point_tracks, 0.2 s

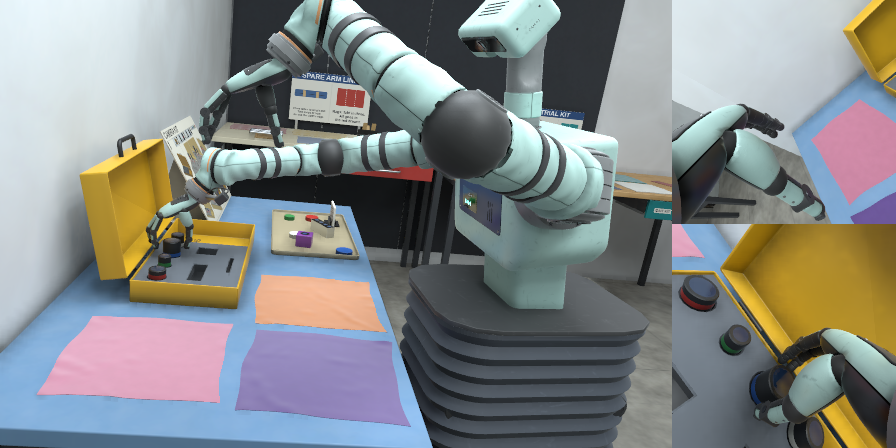R -360 43 1233, -12 95 27, -96 -3 -29, 51, tips 13 7 105, 18 71 105, 3 71 105. L -130 -120 790, -10 96 28, 98 5 19, 81, tips 13 10 103, 18 -89 104, 3 -90 105. Base. Camera 488, 11 -96 -28
0: (172.5, 189.6, 1.200)
1: (187.0, 243.2, 1.243)
2: (153.2, 242.4, 1.223)
3: (0.013, 0.007, 0.105)
4: (0.018, 0.071, 0.105)
5: (0.003, 0.071, 0.105)
10: (247.8, 48.1, 0.757)
11: (278.4, 140.1, 0.800)
12: (205.8, 134.3, 0.780)
13: (0.013, 0.010, 0.103)
14: (0.018, -0.089, 0.104)
15: (0.003, -0.090, 0.105)
base: (0.000, 0.000, 0.000)

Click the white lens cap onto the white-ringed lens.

0: (172.3, 189.6, 1.199)
1: (186.9, 243.2, 1.243)
2: (152.9, 242.4, 1.222)
4: (0.018, 0.070, 0.105)
10: (247.8, 48.2, 0.757)
11: (278.3, 140.2, 0.800)
12: (205.7, 134.3, 0.780)
